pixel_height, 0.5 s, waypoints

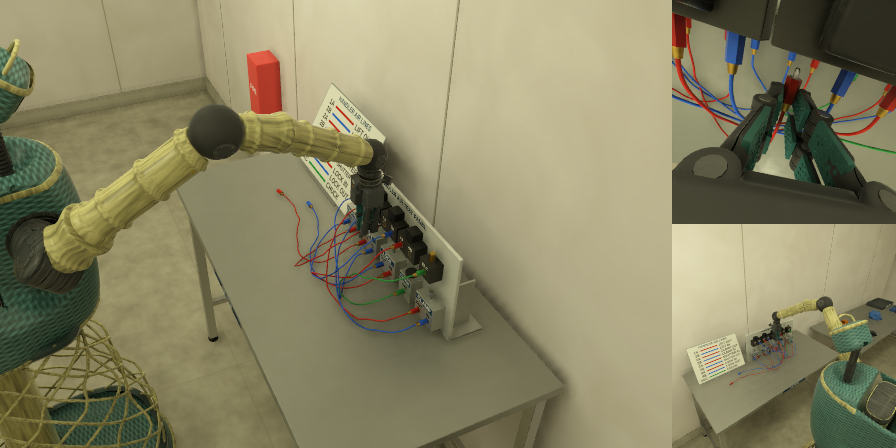R 88 1160 1484, -1 100 -1, 41 0 -91, 13. Base. Camera 1368, 0 61 79, 100 0 0

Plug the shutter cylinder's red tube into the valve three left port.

R371223207500500500487 B500500500
